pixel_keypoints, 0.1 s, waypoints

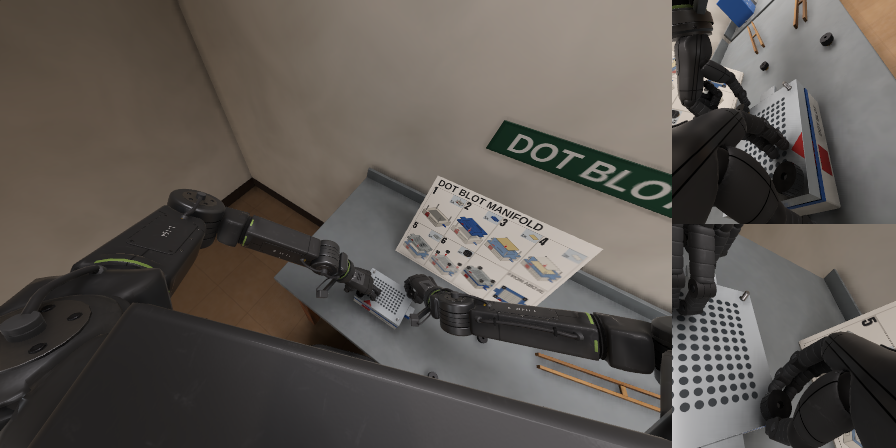R 225 208 670, 0 56 83, -16 -82 55, 16, tips 8 24 104, 20 52 105, 6 53 105, -8 33 50, -17 33 45. L 73 209 676, 4 55 83, -97 -18 17, 66, tips 13 0 105, 20 -78 105, 5 -78 104, -9 -34 56, -18 -33 50. Base. Camera 749, 0 -55 -83

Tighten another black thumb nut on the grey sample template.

R587581500575607507574596495t509527489i497489495m499486493r500500498l500501498 L526584521507597516537609519t500499500i500501500m500486502r500500499l501500500 B500500500
